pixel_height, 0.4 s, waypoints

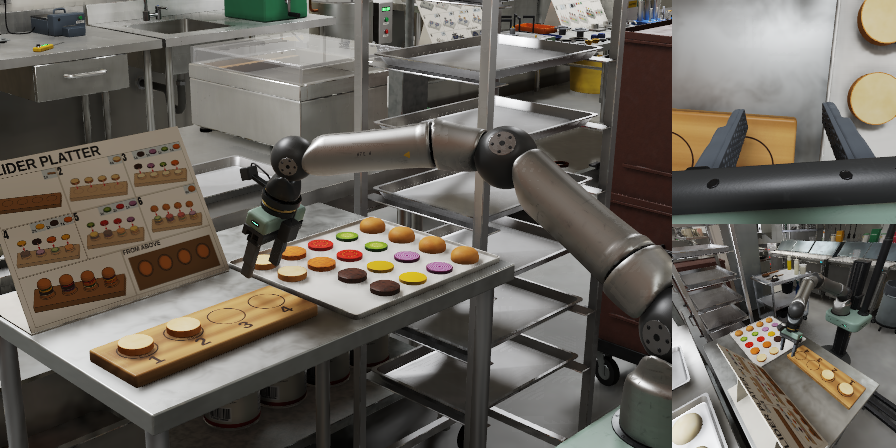R -137 660 1713, -28 94 20, 59 0 80, 66. Camera 725, 0 32 95, 100 0 0

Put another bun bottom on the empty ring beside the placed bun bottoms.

R291253052501519500500
